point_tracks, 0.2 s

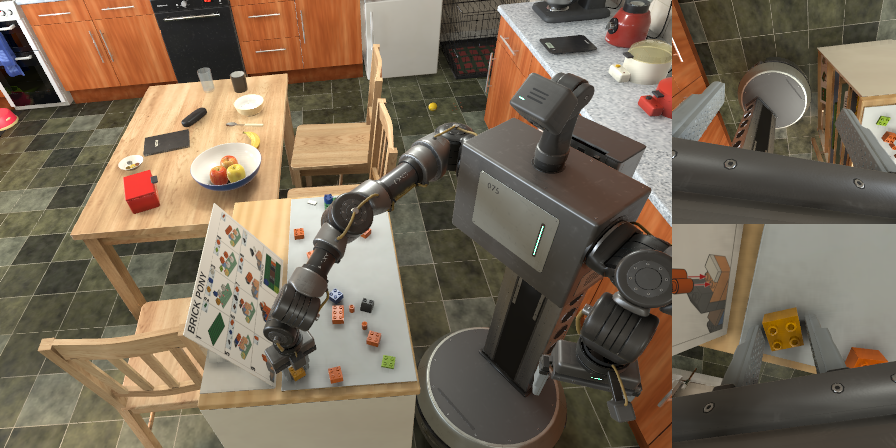R -99 363 1148, 8 71 70, 84 -43 34, 41. L 404 289 774, 8 71 70, -95 -15 27, 110. Base. Camera 1078, -8 -71 -69
0: (288.2, 343.3, 1.064)
1: (284.7, 375.3, 1.137)
2: (306.0, 362.0, 1.158)
10: (597.3, 358.3, 0.691)
11: (533.6, 385.0, 0.792)
12: (617.9, 404.4, 0.757)
base: (0.000, 0.000, 0.000)

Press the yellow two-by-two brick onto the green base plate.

0: (288.5, 343.3, 1.064)
1: (284.8, 375.4, 1.137)
2: (306.1, 362.2, 1.159)
10: (597.5, 358.4, 0.691)
11: (533.8, 385.1, 0.792)
12: (618.1, 404.5, 0.757)
